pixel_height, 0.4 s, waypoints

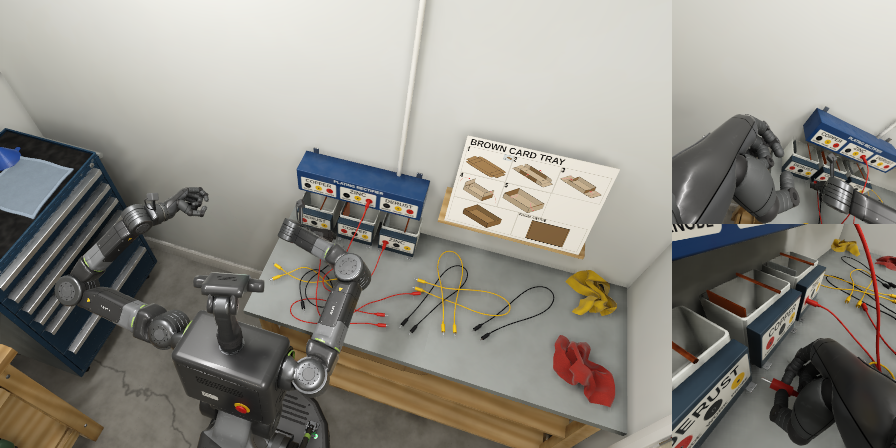R -62 1542 1067, 0 89 46, 99 6 -13, 0, tips 20 36 106, 19 57 108, 6 45 62, -10 43 56, -22 42 51. L -416 1231 980, 91 42 2, 2 0 -100, 10, tips 17 -29 107, 18 -65 108, 6 -43 74, -10 -40 66, -21 -39 60. Base. Camera 1602, -1 81 59, 100 1 0

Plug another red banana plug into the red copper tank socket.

R336239046496520501499t500508496i501491495m500500500r500500500l500500500 L208204372500500500501t500500500i500500500m500500500r500500499l500500499 B500500500
